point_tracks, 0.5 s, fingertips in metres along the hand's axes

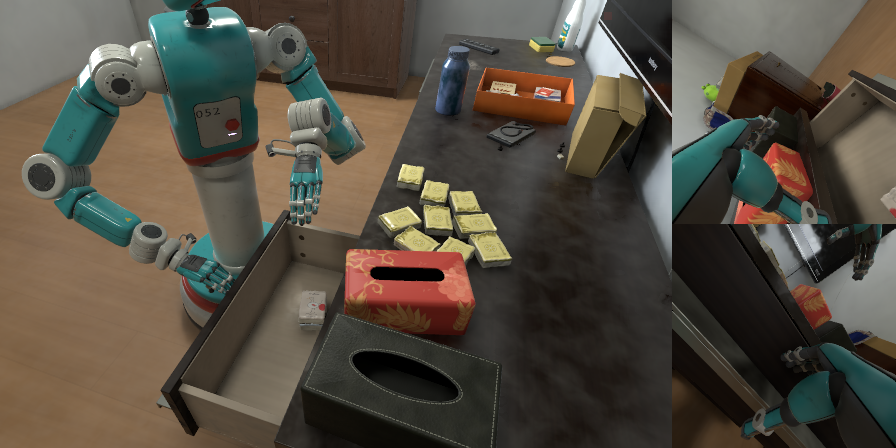R -218 124 777, 45 77 46, 83 -18 -53, 62, tips 10 -8 81, 14 64 84, 3 65 83, -8 67 81, -19 69 68. L -56 -19 655, 2 93 36, 7 -36 93, 63, tips 10 16 77, 14 -78 77, 2 -79 77, -8 -79 75, -18 -76 62. Camera 1022, 0 -76 -65
0: (184.6, 240.7, 0.723)
1: (209.1, 288.5, 0.799)
2: (237.9, 284.5, 0.756)
3 thumb: (0.010, -0.008, 0.081)
4 index: (0.014, 0.064, 0.084)
5 middle: (0.003, 0.065, 0.083)
6 ring: (-0.008, 0.067, 0.081)
7 little: (-0.019, 0.069, 0.068)
10: (296.3, 137.7, 0.612)
11: (304.3, 203.6, 0.694)
12: (296.5, 220.6, 0.616)
13 thumb: (0.010, 0.016, 0.077)
14 index: (0.014, -0.078, 0.077)
15 middle: (0.002, -0.079, 0.077)
16 ring: (-0.008, -0.079, 0.075)
17 little: (-0.018, -0.076, 0.062)

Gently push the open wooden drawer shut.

0: (223.4, 251.5, 0.704)
1: (244.4, 299.4, 0.781)
2: (276.5, 296.0, 0.737)
4 index: (0.014, 0.074, 0.080)
5 middle: (0.003, 0.074, 0.082)
6 ring: (-0.008, 0.073, 0.079)
10: (296.8, 138.3, 0.612)
11: (304.6, 204.1, 0.694)
12: (296.9, 221.2, 0.616)
13 thumb: (0.009, 0.017, 0.076)
14 index: (0.014, -0.078, 0.076)
17 little: (-0.019, -0.076, 0.061)
